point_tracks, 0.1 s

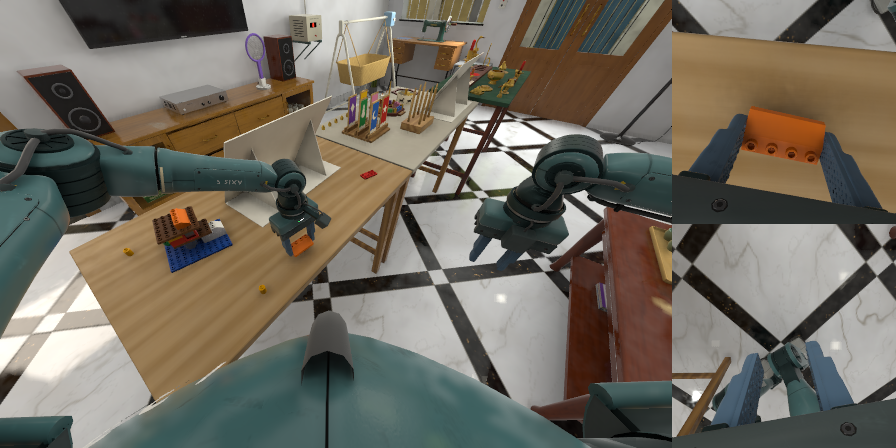R 299 68 440, 0 70 72, 91 30 -30, 39. L -95 52 600, 1 69 73, -72 51 -47, 63. Base. Head -1 46. Camera 509, 0 -69 -72
0: (524.0, 213.2, 0.354)
1: (471.0, 252.7, 0.448)
2: (504.0, 263.1, 0.431)
10: (292.8, 209.5, 0.513)
11: (286.8, 251.0, 0.581)
12: (311.3, 234.0, 0.620)
base: (0.000, 0.000, 0.000)
head: (-0.026, 0.804)

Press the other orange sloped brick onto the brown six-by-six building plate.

0: (524.0, 213.2, 0.354)
1: (470.9, 252.7, 0.448)
2: (504.0, 263.1, 0.431)
10: (278.1, 205.4, 0.489)
11: (274.1, 247.0, 0.561)
12: (299.7, 234.3, 0.590)
